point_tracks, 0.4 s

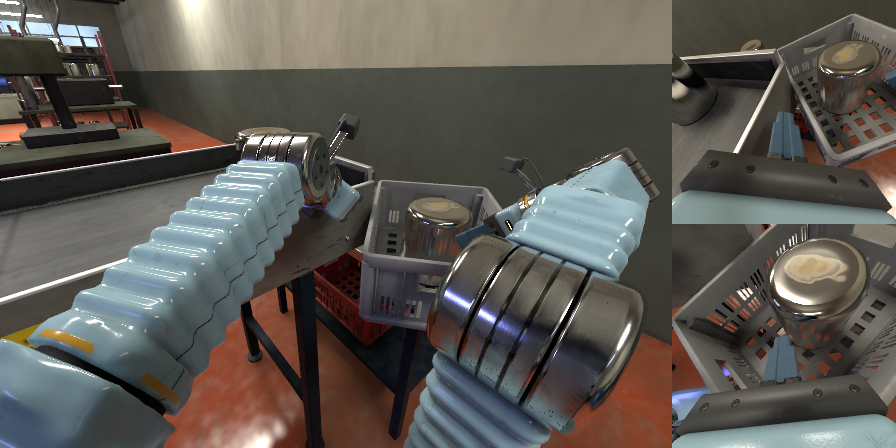R 253 31 544, -49 37 79, 77 -24 60, 0. L 13 -46 502, 28 6 96, 74 63 -25, 0. Head -40 29. Camera 1173, 0 -88 -48
0: (527.9, 214.2, 0.450)
1: (461.7, 240.1, 0.538)
2: (466.7, 237.3, 0.550)
10: (320.2, 185.1, 0.387)
11: (346.4, 201.0, 0.499)
12: (338.1, 194.3, 0.504)
head: (-0.701, 0.498)

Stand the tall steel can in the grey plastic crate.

0: (505.7, 218.8, 0.476)
1: (445.7, 244.1, 0.562)
2: (451.1, 242.4, 0.574)
10: (264.8, 169.9, 0.344)
11: (301.9, 193.2, 0.459)
12: (292.8, 186.5, 0.464)
